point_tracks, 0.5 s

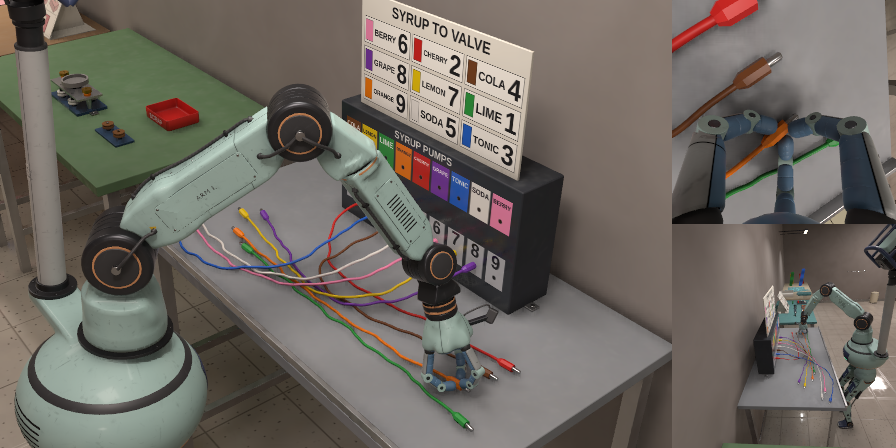R 227 298 1603, 25 92 29, -29 36 -89, 14, tips 0 -17 133, 11 7 130, -11 9 132. Base. Camera 1101, 0 -85 -52
0: (444.4, 327.4, 1.568)
1: (460.2, 380.7, 1.618)
2: (457.0, 390.3, 1.588)
3: (0.000, -0.017, 0.133)
4: (0.011, 0.007, 0.130)
5: (-0.011, 0.009, 0.132)
base: (0.000, 0.000, 0.000)

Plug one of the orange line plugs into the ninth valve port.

0: (444.4, 327.3, 1.568)
1: (460.8, 378.7, 1.624)
2: (456.3, 392.4, 1.582)
3: (0.000, -0.023, 0.133)
4: (0.018, 0.011, 0.132)
5: (-0.019, 0.012, 0.132)
